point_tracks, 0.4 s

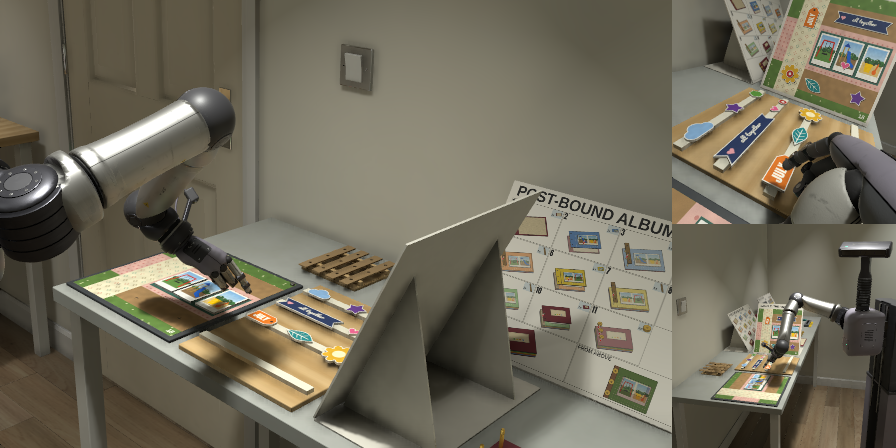R -185 102 1521, 36 63 69, 73 26 -63, 45, tips 12 0 104, 12 79 105, 5 36 62, -8 34 55. Base. Camera 1509, 3 -94 -35
0: (199.6, 238.8, 1.439)
1: (219.6, 275.0, 1.541)
2: (243.4, 286.1, 1.501)
3: (0.012, 0.000, 0.104)
4: (0.012, 0.079, 0.105)
5: (0.005, 0.036, 0.062)
6: (-0.008, 0.034, 0.055)
base: (0.000, 0.000, 0.000)

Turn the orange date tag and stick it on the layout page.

0: (223.3, 256.4, 1.392)
1: (242.2, 292.5, 1.495)
2: (267.4, 304.5, 1.454)
3: (0.012, 0.001, 0.105)
5: (0.005, 0.037, 0.062)
6: (-0.008, 0.035, 0.055)
